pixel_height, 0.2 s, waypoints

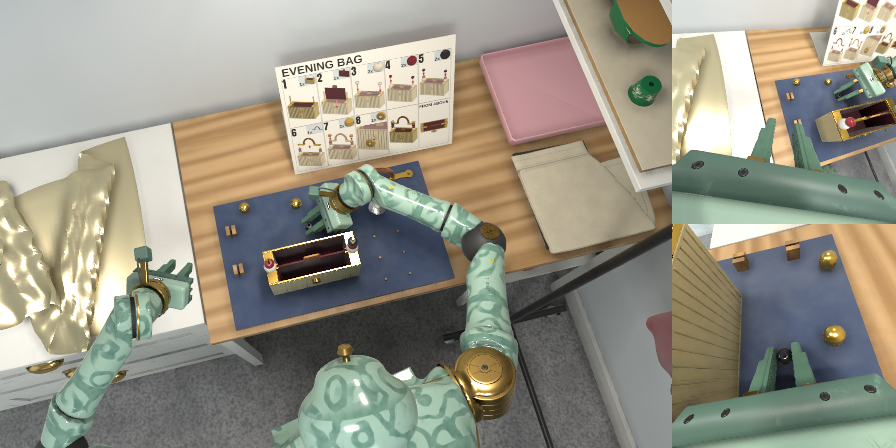R -63 1357 446, -62 76 -21, -31 1 95, 21. L -314 1138 284, 13 78 61, 98 -1 -20, 24. Base. Camera 1386, 0 95 31, 100 0 0

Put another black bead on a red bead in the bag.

R308222048500500500490 L179267247 B500500500
